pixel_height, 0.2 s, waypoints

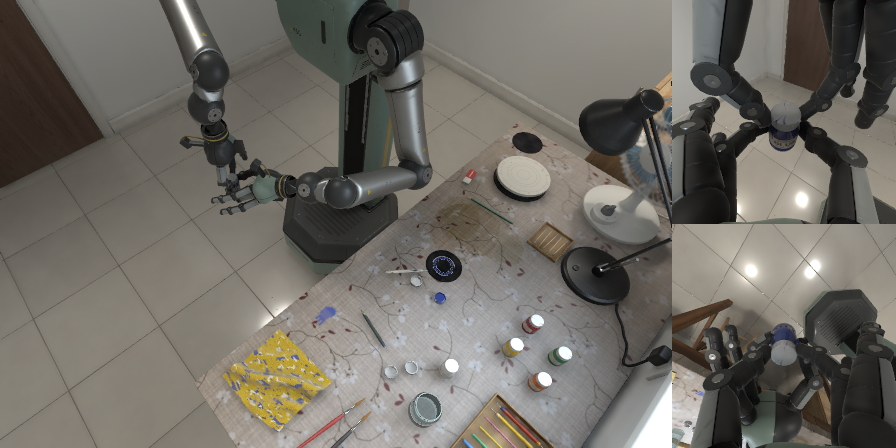R -275 802 682, 0 100 0, 5 0 100, 24, tips 0 -22 145, 23 89 140, 0 20 146, -23 77 145. L -270 828 681, -91 30 29, 31 1 95, 27, tips 0 23 144, 23 -78 145, 0 -21 146, -23 -78 145. Camera 965, 0 83 55, 100 0 0

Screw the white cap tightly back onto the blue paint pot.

R229176163500499500487t500499500i500501499m500500501r500501500 L233183137500500500486t500473488i500500500m500540478r500499499
